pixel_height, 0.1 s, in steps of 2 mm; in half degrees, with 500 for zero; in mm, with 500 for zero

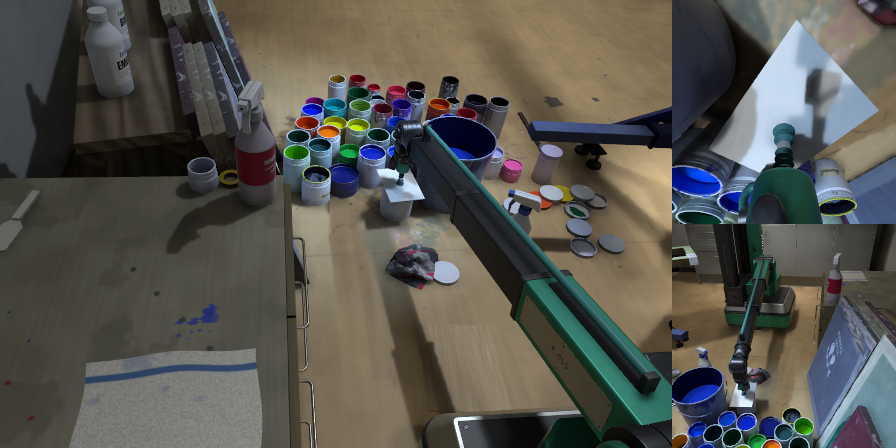R 260 1068 1301, 0 100 0, -41 0 -91, 0. Camera 1186, 4 69 72, 100 -5 0

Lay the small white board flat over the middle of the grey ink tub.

R399183059500500500540
